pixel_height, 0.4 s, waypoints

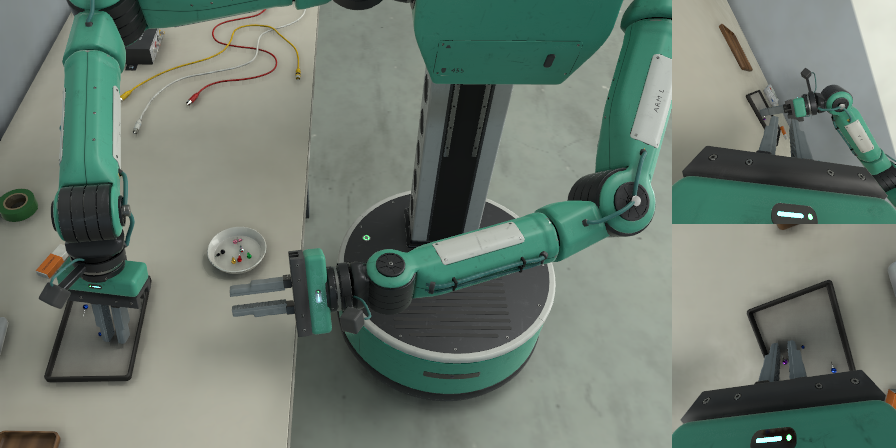R -323 811 513, -3 97 -24, -99 0 14, 13. L -133 733 515, -99 0 -15, -9 -81 58, 18. Camera 830, 0 75 67, 100 0 0

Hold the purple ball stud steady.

R118330019500480500500 L239299098500500500500
